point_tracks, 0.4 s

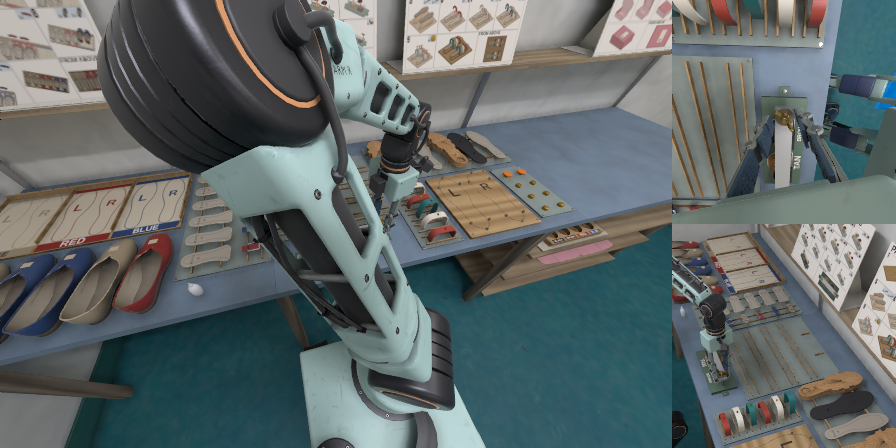R 125 -10 617, 0 64 77, 52 66 -55, 39. Base. Camera 552, 0 -64 -77
0: (388.3, 186.1, 0.525)
1: (373.6, 212.8, 0.633)
2: (387.1, 226.7, 0.601)
base: (0.000, 0.000, 0.000)

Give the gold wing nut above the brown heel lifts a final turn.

0: (388.5, 185.0, 0.522)
1: (372.6, 210.7, 0.634)
2: (388.7, 227.3, 0.595)
